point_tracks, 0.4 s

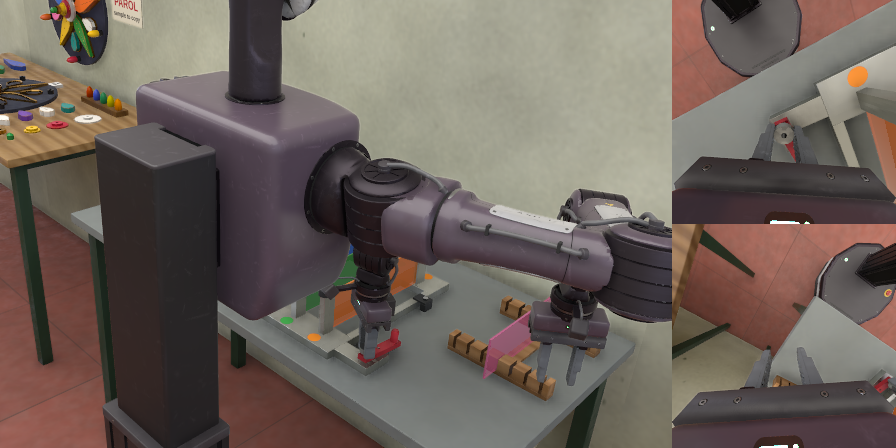R 353 242 1172, -6 90 44, -99 -11 9, 36. L 61 242 1435, -6 90 43, -25 -43 87, 26. Base. Camera 891, 6 -90 -44
0: (570.0, 310.5, 1.119)
1: (572.9, 375.8, 1.169)
2: (537.5, 371.5, 1.174)
10: (370.7, 294.0, 1.383)
11: (362.5, 339.7, 1.454)
12: (369.2, 353.2, 1.415)
base: (0.000, 0.000, 0.000)

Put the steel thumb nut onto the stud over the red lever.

10: (370.2, 296.1, 1.385)
11: (364.4, 345.3, 1.446)
12: (366.4, 351.3, 1.428)
